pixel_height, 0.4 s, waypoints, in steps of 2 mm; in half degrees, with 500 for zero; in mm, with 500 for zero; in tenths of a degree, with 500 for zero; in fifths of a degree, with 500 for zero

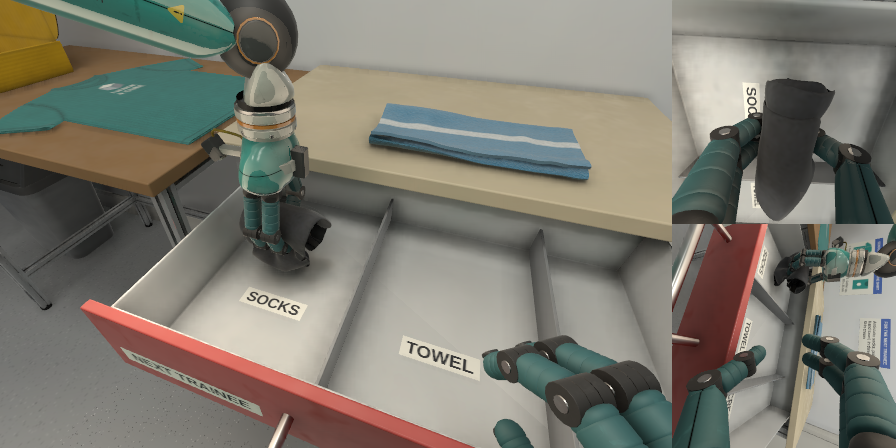R 110 210 80, -22 39 89, -9 -92 38, 40, tips 0 -29 145, 12 28 147, -12 28 147. L -72 291 321, -1 100 -1, 35 1 94, 11, tips 0 18 144, 12 -9 146, -12 -10 146. Base. Head 20 40. Camera 1039, 0 64 77, 100 0 0

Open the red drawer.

R557277429490514499501t500500500i500500500m500500500 L272272356500500500489t500490496i500508497m500509496 B500500500
